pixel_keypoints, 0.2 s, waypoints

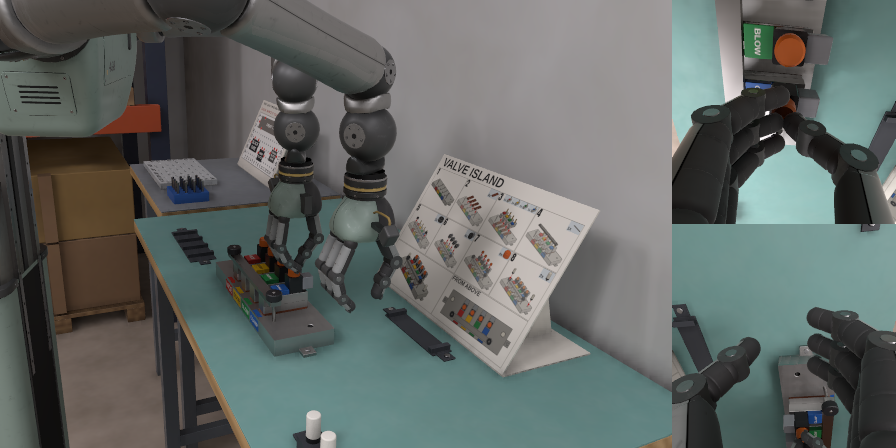R 35 98 890, -3 95 32, -91 11 -41, 39, tips 0 -29 145, 23 27 147, 0 27 147, -23 27 147. L -73 63 1083, -3 95 32, 89 -11 43, 0, tips 0 8 144, 23 -5 146, 0 -8 144, -23 -5 146. Base. Camera 534, 4 -95 -32

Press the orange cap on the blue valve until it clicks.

R528483500541595500506604500t500500500i500500500m500500500r500500500 L459467506463561506453564506t500495498i500500501m500503501r500500501 B500500500
